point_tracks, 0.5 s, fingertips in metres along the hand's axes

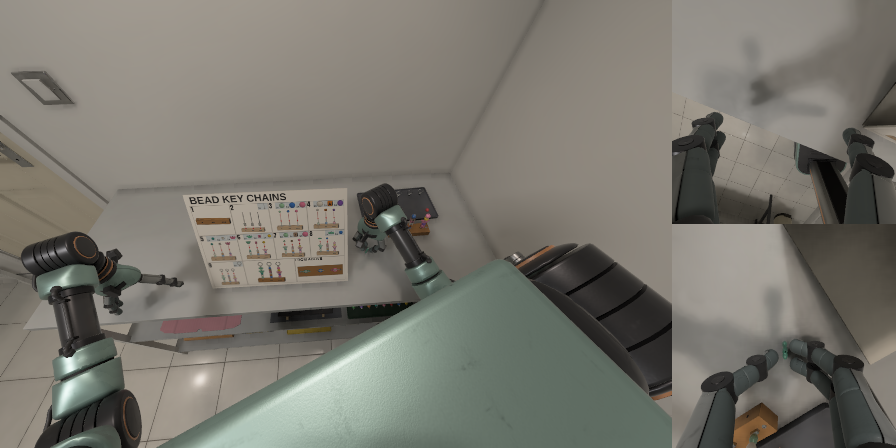R 108 78 752, 0 58 81, -85 -42 31, 12, tips 0 -15 145, 12 14 147, -12 14 147. L -512 194 611, 0 58 81, 90 -36 26, 126, tips 0 75 145, 12 -74 147, -12 -74 147. Base. Camera 1486, 0 -58 -81
0: (371.8, 225.7, 0.655)
1: (371.3, 248.4, 0.748)
2: (362.9, 244.1, 0.757)
3 thumb: (0.000, -0.015, 0.145)
4 index: (0.012, 0.014, 0.147)
5 middle: (-0.012, 0.014, 0.147)
10: (111.5, 276.9, 0.513)
11: (176.1, 282.6, 0.630)
12: (116.3, 306.1, 0.592)
13 thumb: (0.000, 0.075, 0.145)
14 index: (0.012, -0.074, 0.147)
15 middle: (-0.012, -0.074, 0.147)
base: (0.000, 0.000, 0.000)

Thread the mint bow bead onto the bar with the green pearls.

0: (371.1, 228.2, 0.665)
1: (370.6, 250.1, 0.758)
2: (362.7, 246.1, 0.767)
3 thumb: (0.000, -0.013, 0.145)
4 index: (0.012, 0.012, 0.147)
5 middle: (-0.012, 0.011, 0.147)
10: (111.6, 276.8, 0.513)
11: (176.1, 282.6, 0.630)
12: (116.3, 306.1, 0.592)
